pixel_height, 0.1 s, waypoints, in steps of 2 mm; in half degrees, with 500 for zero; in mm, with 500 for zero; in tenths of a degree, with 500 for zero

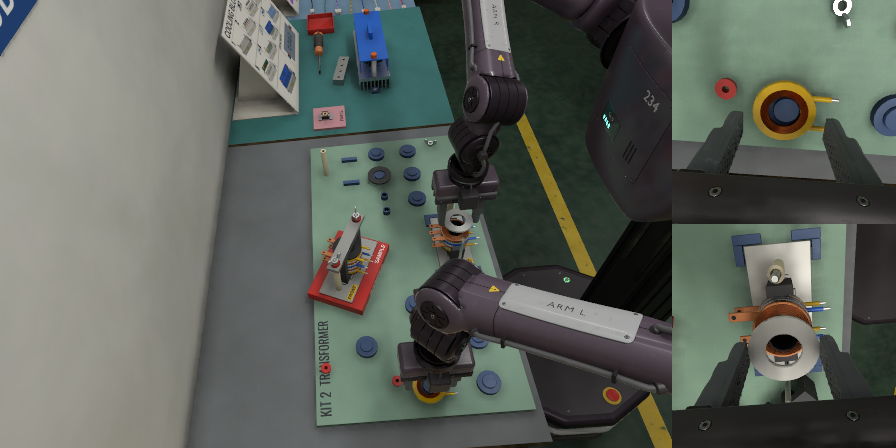R 179 761 589, 0 100 0, 100 0 5, 57. L 91 819 284, 0 100 1, 100 0 5, 65. Base. Camera 1659, -7 79 61, 100 9 0

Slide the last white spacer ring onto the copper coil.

R457216448500501500491 L429380420500500500500 B500500500
